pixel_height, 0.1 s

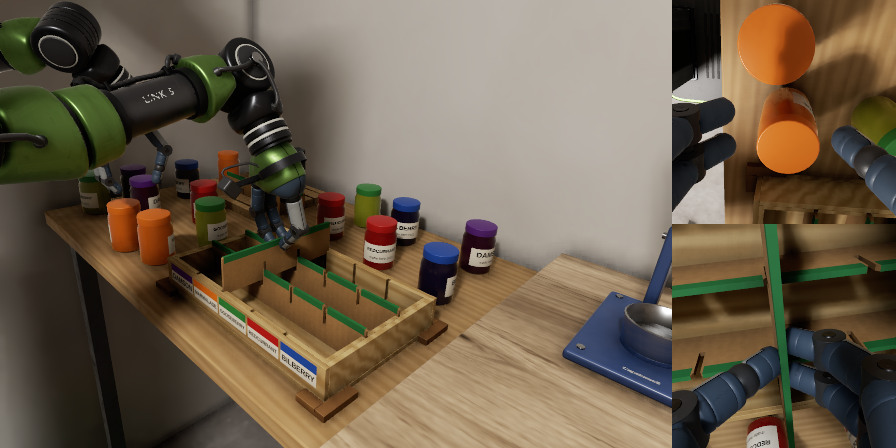R -68 278 613, 3 98 21, -72 -13 68, 0, tips 0 -8 144, 12 6 146, -12 6 146. L -333 239 746, 0 100 1, 69 0 72, 56, tips 0 37 145, 12 -36 146, -12 -36 147. Base. Camera 380, 2 38 93, 100 -5 0

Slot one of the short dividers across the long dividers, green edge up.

R280240099500500500500t500522488i500479489m500479489 L135179141500500500501t500500500i500500500m500499500 B500500500
